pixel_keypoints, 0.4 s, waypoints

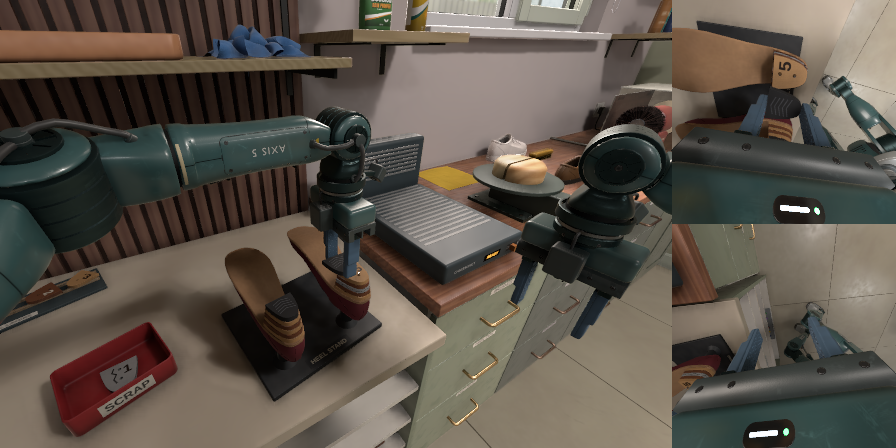R 286 116 409, -1 87 49, 61 39 -69, 65. L 7 61 505, 0 87 50, 54 42 -73, 45. Base. Head 0 30. Camera 1316, 0 -87 -50

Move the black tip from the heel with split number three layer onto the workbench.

R668494588620581568673626585 L409497347419625355423584373
